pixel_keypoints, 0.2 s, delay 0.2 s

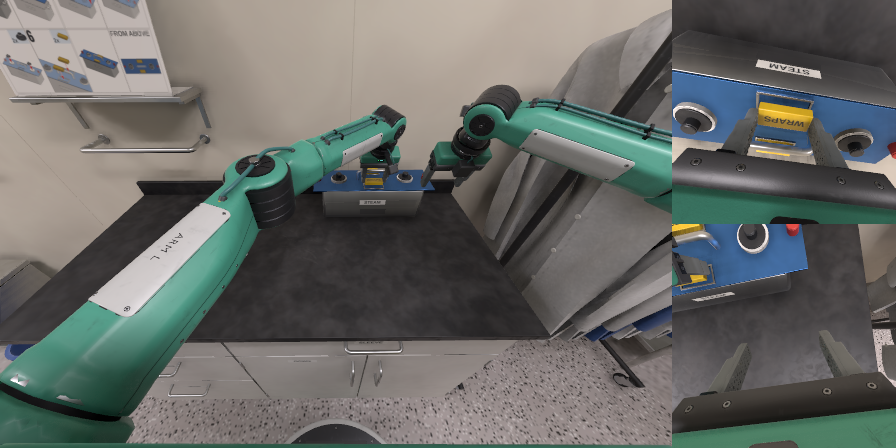R 279 -112 594, 0 42 91, 100 -1 1, 80. L 127 -152 745, -1 47 88, -100 1 -1, 59. Base. Head 0 41. Camera 534, 0 -75 -66

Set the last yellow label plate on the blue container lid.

R627386500 L544392505527432504548431504 B500500500
